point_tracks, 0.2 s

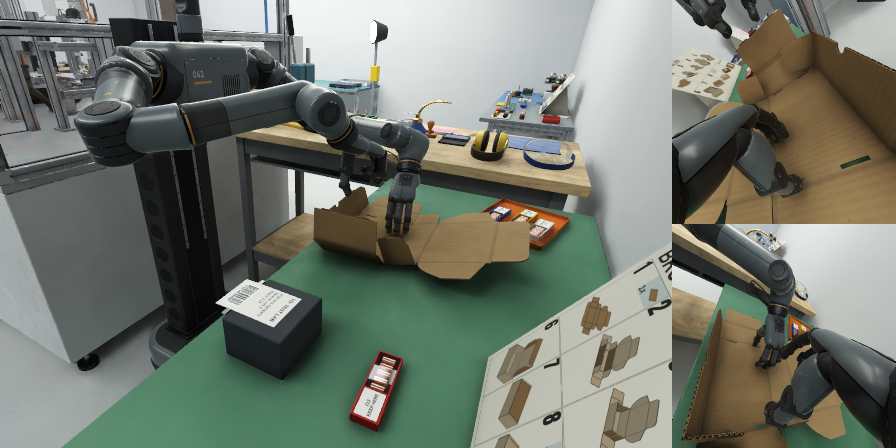R 62 -88 828, 6 84 53, 83 -34 44, 45, tips 17 4 121, 27 89 123, 6 44 75, -13 40 67. L 159 -4 1000, -3 90 43, 26 -41 88, 61, tips 16 -7 123, 27 -83 124, 6 -87 124, -16 -80 121. Base. Camera 1275, 3 -90 -44
0: (361.5, 131.8, 0.765)
1: (350.9, 188.2, 0.814)
2: (374.1, 179.8, 0.843)
3: (0.017, 0.004, 0.121)
4: (0.027, 0.089, 0.123)
5: (0.006, 0.044, 0.075)
6: (-0.013, 0.040, 0.067)
10: (398.4, 179.5, 0.949)
11: (395.5, 215.8, 1.036)
12: (391.8, 227.9, 0.965)
13: (0.016, -0.007, 0.123)
14: (0.027, -0.083, 0.124)
15: (0.006, -0.087, 0.124)
16: (-0.016, -0.080, 0.121)
base: (0.000, 0.000, 0.000)

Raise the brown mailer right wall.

0: (368.2, 149.2, 0.808)
1: (355.7, 201.4, 0.856)
2: (380.1, 195.3, 0.879)
3: (0.017, 0.004, 0.123)
4: (0.027, 0.088, 0.123)
10: (398.4, 183.4, 0.953)
11: (395.2, 218.7, 1.041)
12: (391.6, 231.4, 0.971)
13: (0.016, -0.008, 0.123)
14: (0.027, -0.084, 0.125)
15: (0.006, -0.086, 0.124)
16: (-0.015, -0.080, 0.121)
